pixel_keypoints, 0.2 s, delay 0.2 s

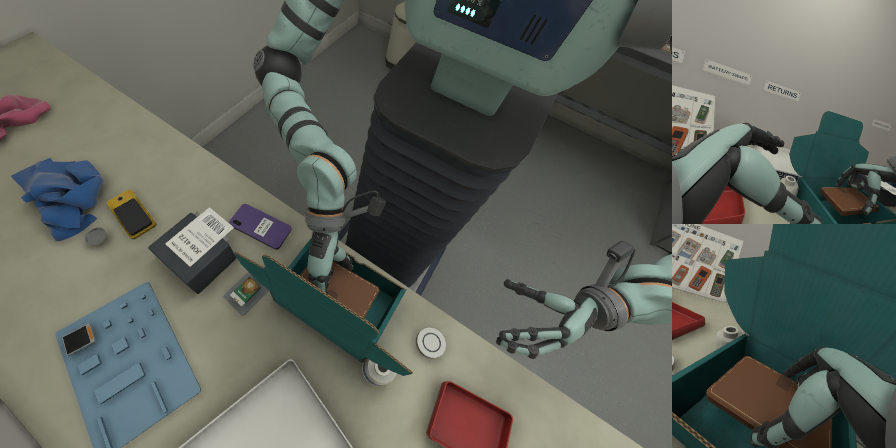R 4 107 577, 33 62 71, -51 75 -42, 45, tips 13 1 105, 13 79 106, 5 38 53. L 255 126 476, -90 -16 42, 42 -61 67, 81, tips 13 10 103, 18 -89 104, 3 -89 105. Base. Camera 638, 6 -47 -88

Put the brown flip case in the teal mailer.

R478556587507590568494623581t501511501i500491501m500500500 L771662500672588500668669500 B500500500
